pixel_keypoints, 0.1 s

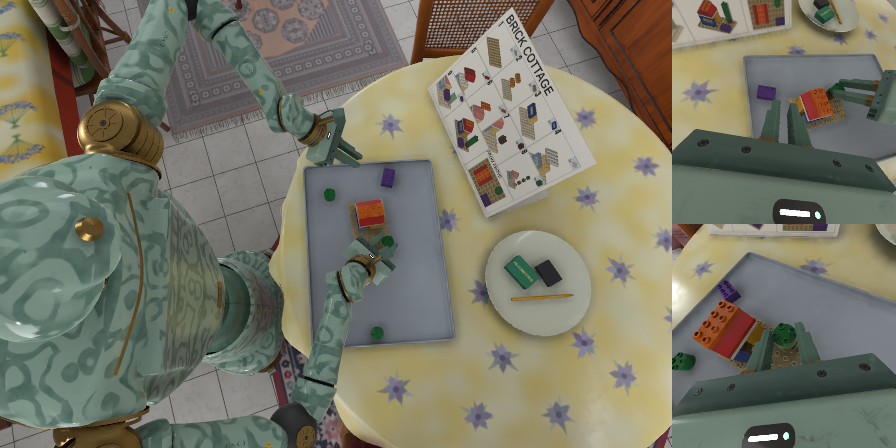R 128 46 998, 53 -42 74, 74 65 -16, 31. L 46 -154 950, 73 37 58, -27 93 -25, 12. Base. Camera 1039, 1 -25 -97

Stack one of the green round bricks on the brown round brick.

R527561502547522499552530504 L481366500 B500500500
